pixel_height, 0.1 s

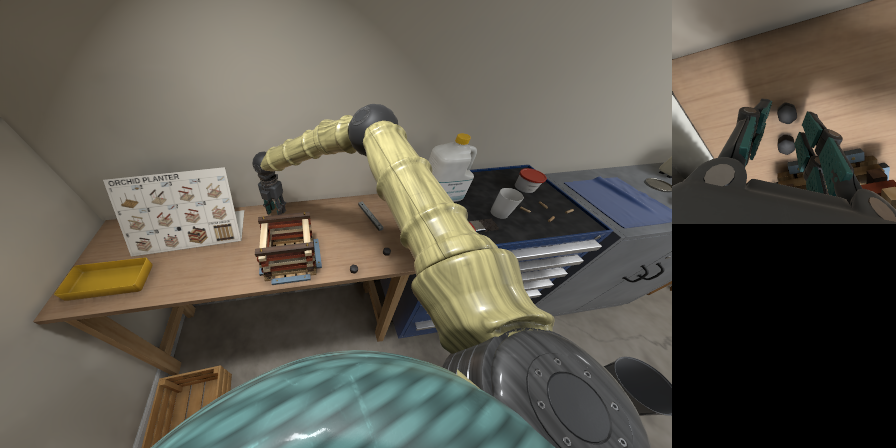R -263 721 781, 0 100 0, 93 0 -37, 43. Base. Head -27 46. Camera 782, 0 72 69, 100 0 0

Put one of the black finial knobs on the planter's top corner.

R276210053 B500500500
